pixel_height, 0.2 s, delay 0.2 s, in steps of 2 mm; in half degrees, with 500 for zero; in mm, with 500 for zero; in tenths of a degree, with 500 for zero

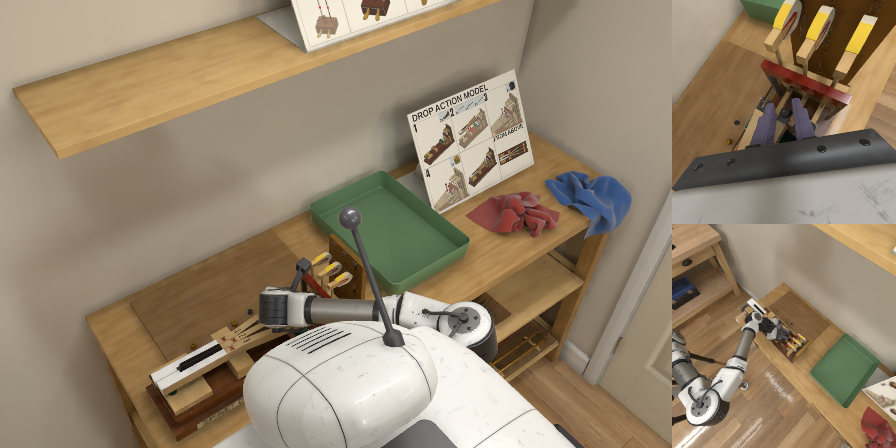R -66 1106 939, 16 70 70, 97 1 -24, 23. Base. Camera 2093, 1 68 73, 100 -1 0

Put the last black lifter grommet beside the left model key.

R300295497500500500499 B500500500
